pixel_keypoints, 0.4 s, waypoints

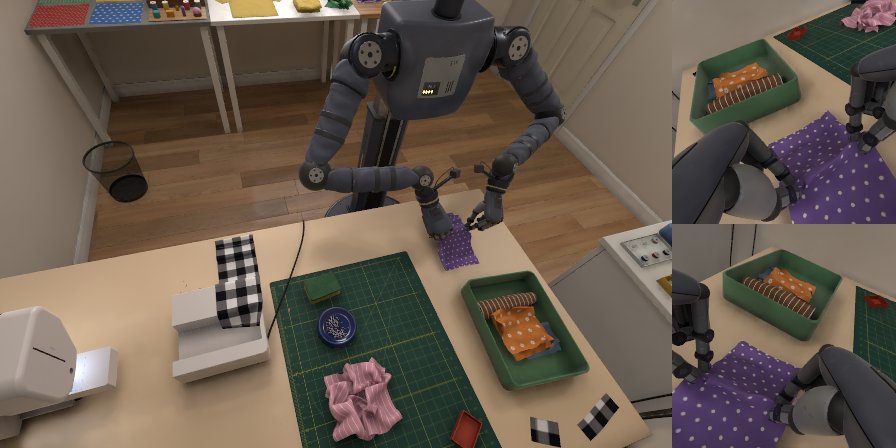R 346 32 1081, 25 47 85, 33 78 -53, 0, tips 16 40 126, 16 55 126, 7 45 62, -10 43 56, -22 42 50. L 447 10 1104, -44 58 69, -15 -80 57, 0, tips 16 -37 125, 17 -51 125, 6 -45 63, -10 -43 56, -22 -42 51. Base. Camera 1677, 8 -58 -81

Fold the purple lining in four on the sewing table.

R606484494t500517495i503486495m500500501r500500500l500500500 L660468495t500487496i502514495m500500501r500500500l500500500 B500500500
